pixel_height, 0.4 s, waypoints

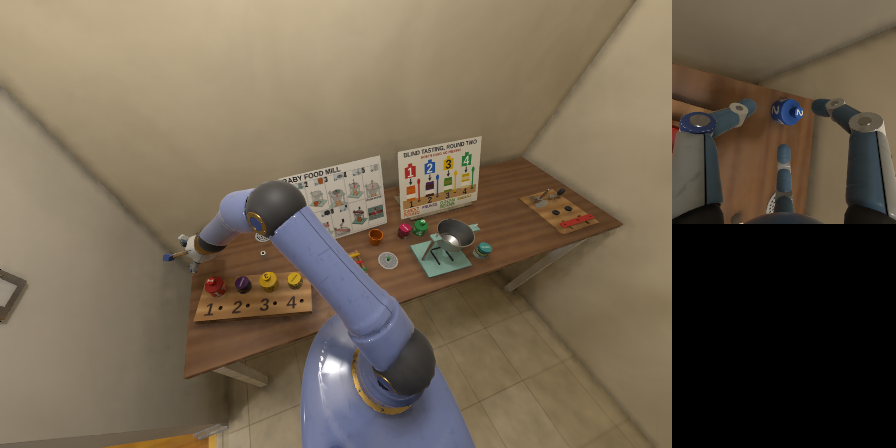R -483 658 423, -64 71 29, 4 -34 94, 71, tips 0 -44 147, 38 22 147, -38 22 147. Base. Head -14 50. Camera 785, 0 77 64, 100 0 0

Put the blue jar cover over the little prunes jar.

R200243100502520503501t500500500i500500500m500500500 B500500500
